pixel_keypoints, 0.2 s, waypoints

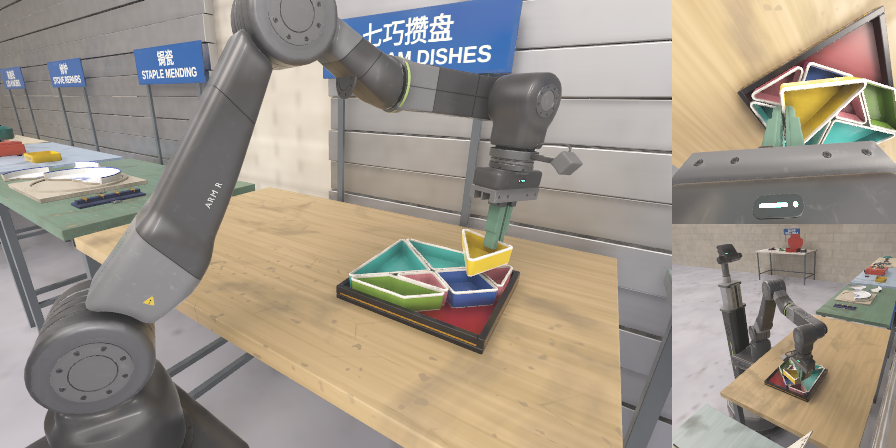R 266 28 596, -8 95 30, -86 9 -50, 4. Base. Camera 320, 0 -94 -34

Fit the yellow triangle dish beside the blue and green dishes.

R672418477660526477651526485
